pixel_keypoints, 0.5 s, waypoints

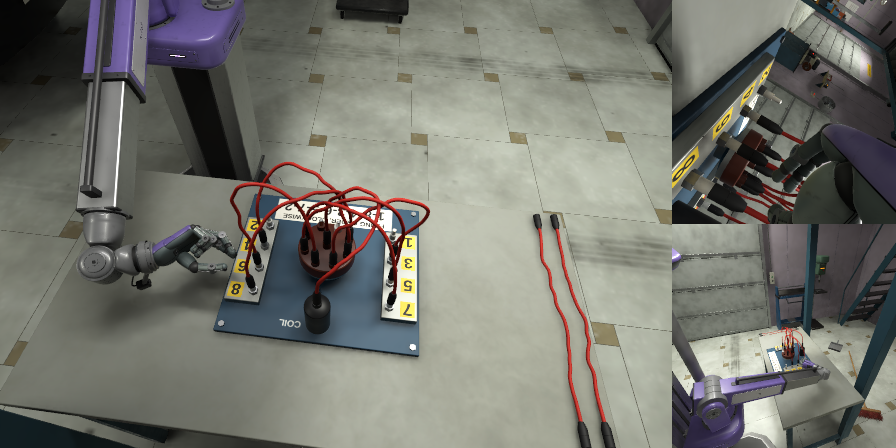R -227 74 810, 92 38 -6, 36 -80 49, 20, tips 11 32 121, 23 67 123, 5 66 123, -8 29 67, -18 30 59. Base. Camera 823, 2 -57 -82

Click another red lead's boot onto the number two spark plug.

R350446516387513572401488563t504494501i500503500m501503500r499502508l500501507 B500500500
